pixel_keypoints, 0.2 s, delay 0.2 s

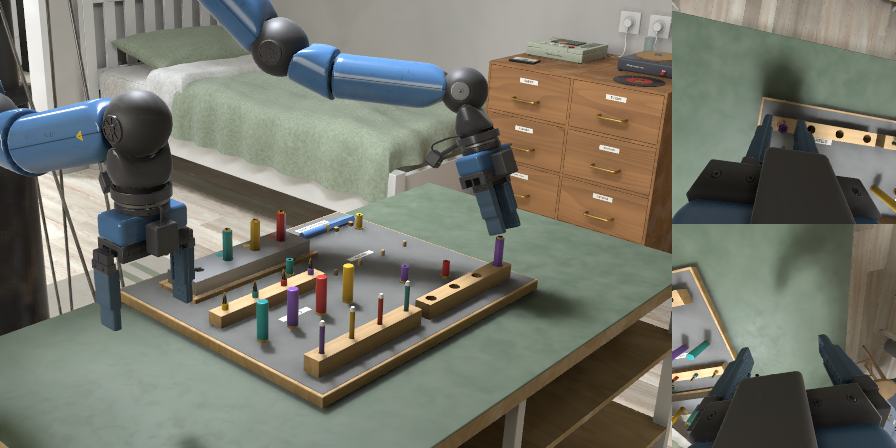R -226 96 1120, -2 93 36, -68 25 -69, 94. L 270 0 1508, 29 95 6, -68 25 -69, 32. Base. Camera 1474, 3 -93 -36

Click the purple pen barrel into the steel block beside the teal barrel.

R307478500350596500272640500 L643403502 B500500500
